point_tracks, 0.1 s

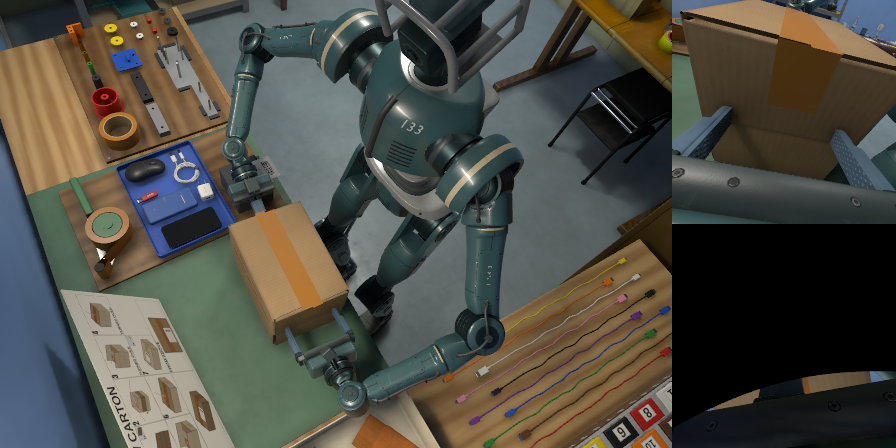R -184 -2 1312, 39 91 -11, 89 -35 30, 0. L -55 234 1191, -44 -63 64, 90 -33 29, 110. Base. Camera 1268, 11 -48 -87
0: (246.5, 180.3, 1.326)
1: (260.3, 223.4, 1.309)
2: (267.5, 220.8, 1.315)
10: (334.1, 363.9, 1.115)
11: (336.4, 312.0, 1.210)
12: (286.0, 333.5, 1.172)
base: (0.000, 0.000, 0.000)

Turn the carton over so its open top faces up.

0: (247.3, 178.9, 1.312)
1: (261.5, 222.4, 1.296)
2: (268.7, 219.6, 1.302)
10: (333.5, 360.2, 1.106)
11: (335.4, 307.9, 1.200)
12: (284.8, 330.0, 1.162)
